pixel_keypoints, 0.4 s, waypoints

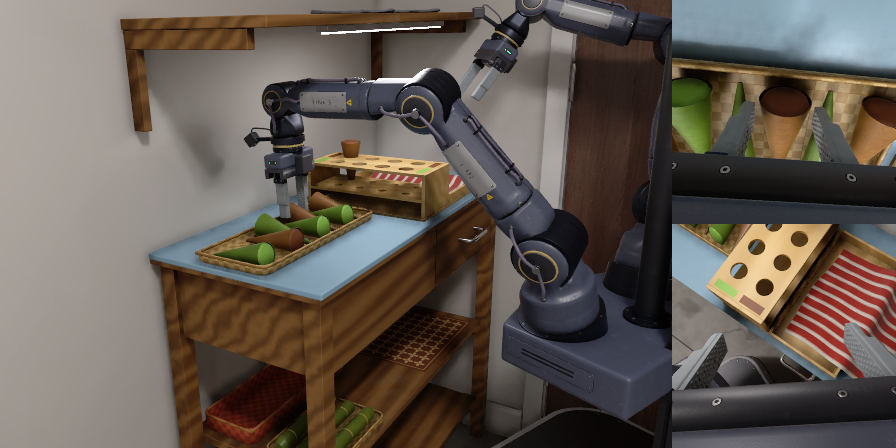R 298 -296 1434, -57 80 18, -11 -30 95, 110. L -87 -33 1336, 7 96 27, 53 -27 81, 53. Base. Camera 412, -2 -95 -30

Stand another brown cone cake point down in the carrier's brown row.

R664233500 L453399503467478501449490505 B500500500
